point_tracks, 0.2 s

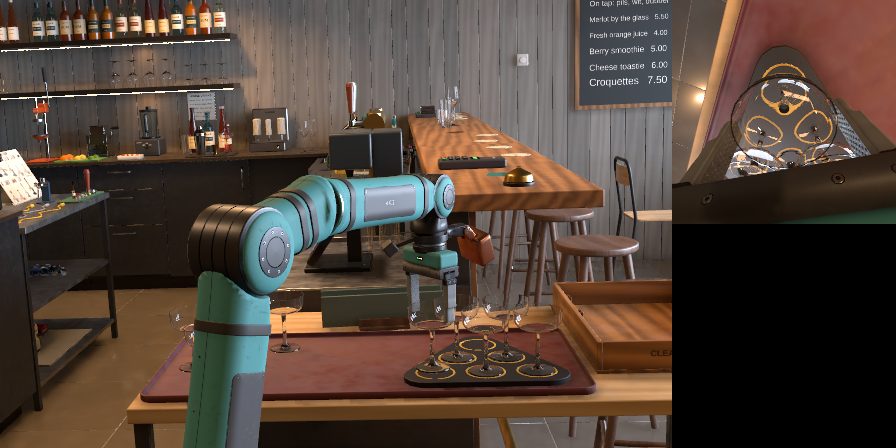R 184 167 1691, 4 98 17, -56 -12 82, 93. Camera 599, -4 -98 -17
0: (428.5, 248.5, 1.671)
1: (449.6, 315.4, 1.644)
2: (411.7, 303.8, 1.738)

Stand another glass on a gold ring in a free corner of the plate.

0: (429.5, 253.2, 1.673)
1: (449.3, 319.7, 1.649)
2: (413.8, 308.6, 1.737)
